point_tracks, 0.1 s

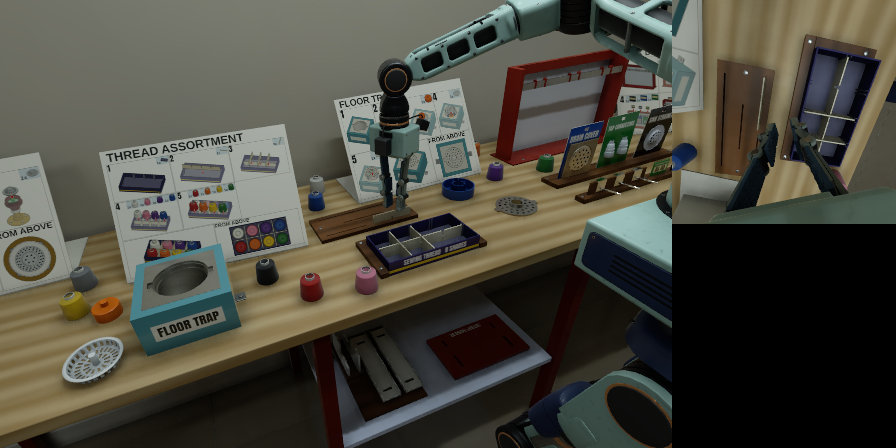R 140 -57 928, 8 86 50, 72 30 -62, 24. Base. Camera 1339, -8 -85 -52
0: (393.2, 151.4, 0.868)
1: (385.9, 196.8, 0.942)
2: (400.8, 201.6, 0.915)
base: (0.000, 0.000, 0.000)

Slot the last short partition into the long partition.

0: (386.5, 148.0, 0.886)
1: (380.8, 191.7, 0.964)
2: (392.3, 198.0, 0.932)
